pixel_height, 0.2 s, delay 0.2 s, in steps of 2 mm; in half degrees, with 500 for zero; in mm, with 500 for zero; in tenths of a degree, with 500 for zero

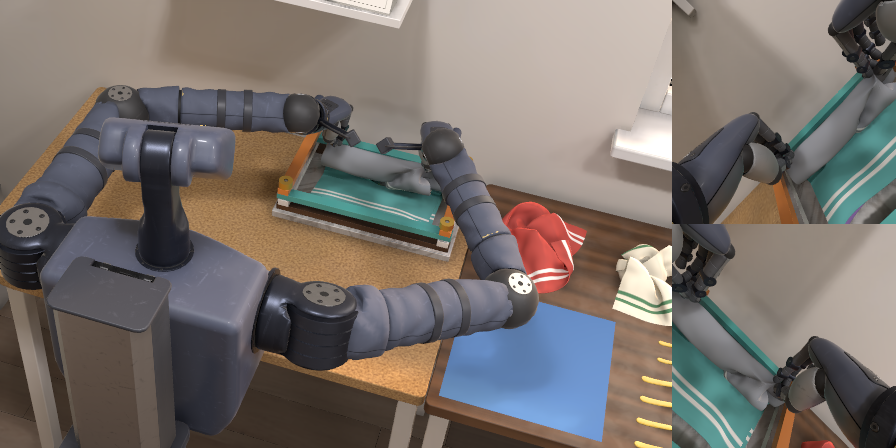R 281 1238 1498, 8 96 28, 5 -28 96, 0, tips 15 33 122, 21 45 124, 5 44 124, -13 47 122, -28 49 110. L 101 1238 1549, 8 96 27, -50 28 -82, 0, tips 14 -40 122, 21 -46 124, 2 -46 125, -13 -47 122, -28 -49 110. Base. Camera 2144, 5 69 72, 100 -8 0

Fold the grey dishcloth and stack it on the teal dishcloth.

R425169447491500503500t504527488i497484492m500494496r500500500l500500500 L333147446492500503500t505476488i498517492m503508495r500500500l500500500 B500500500
